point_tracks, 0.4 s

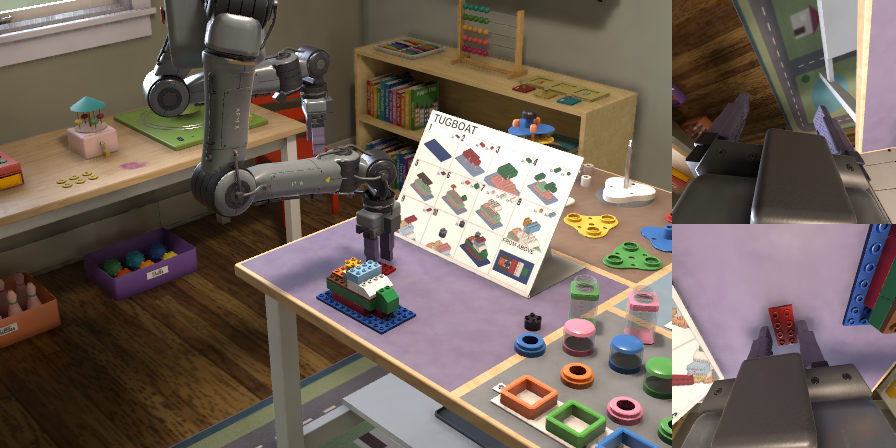R 94 74 1966, 4 90 44, -65 35 -67, 39. L -51 -205 2292, 3 90 44, 17 42 -89, 94. Base. Camera 952, -3 -90 -44
0: (377.6, 207.0, 1.914)
1: (386.9, 252.4, 1.986)
2: (369.9, 262.7, 1.947)
10: (312.5, 95.6, 2.240)
11: (318.1, 149.5, 2.242)
12: (311.4, 133.8, 2.343)
base: (0.000, 0.000, 0.000)

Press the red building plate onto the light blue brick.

0: (377.7, 209.6, 1.916)
1: (381.5, 258.2, 1.975)
2: (375.7, 261.7, 1.962)
10: (312.6, 95.7, 2.240)
11: (318.2, 149.6, 2.241)
12: (311.5, 133.9, 2.343)
